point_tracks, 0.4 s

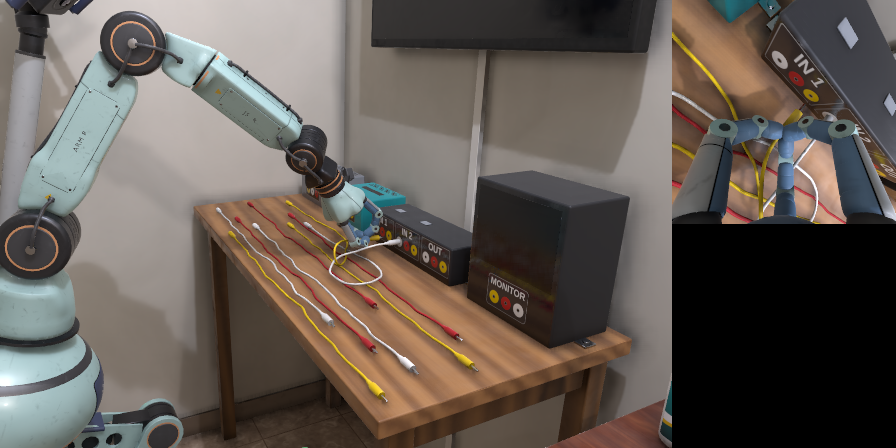R 66 32 1187, 49 69 53, 65 12 -75, 0, tips 0 -9 133, 5 3 130, -7 7 134. Base. Camera 436, 1 -95 -31
0: (338.9, 197.9, 1.123)
1: (362.6, 237.2, 1.195)
2: (369.1, 238.5, 1.179)
3: (0.000, -0.009, 0.133)
4: (0.005, 0.003, 0.130)
5: (-0.007, 0.007, 0.134)
base: (0.000, 0.000, 0.000)

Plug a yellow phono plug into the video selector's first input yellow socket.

0: (343.2, 198.4, 1.124)
1: (366.0, 236.8, 1.198)
2: (373.3, 238.1, 1.182)
3: (0.000, 0.005, 0.122)
4: (-0.009, -0.005, 0.118)
5: (0.011, -0.006, 0.116)
